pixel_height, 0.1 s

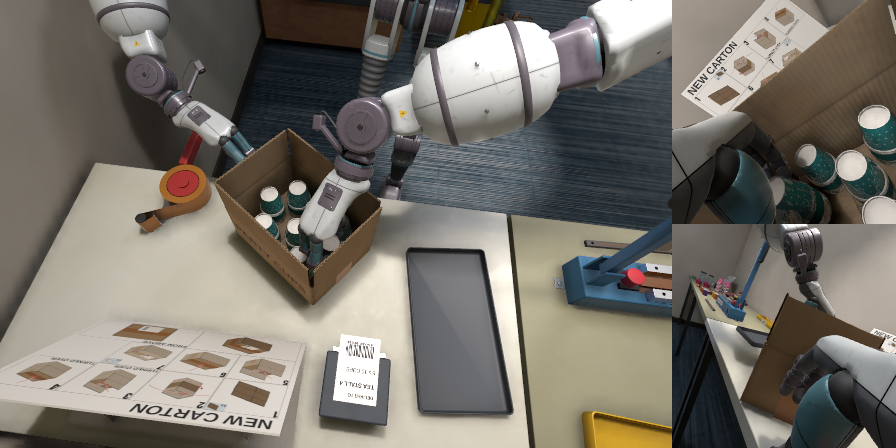R -195 707 522, 41 89 -18, 62 -42 -67, 65, tips 22 15 153, 30 101 155, 6 101 154. L 5 654 289, 11 99 -10, 56 2 83, 38, tips 21 -29 153, 30 -86 154, 6 -87 154. Base. Camera 784, 3 89 45, 100 -3 0

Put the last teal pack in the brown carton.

R244161078500500500490t500506500i500495500m500495500 L328248100499500500485t500493499i500505499m500502500 B500500500
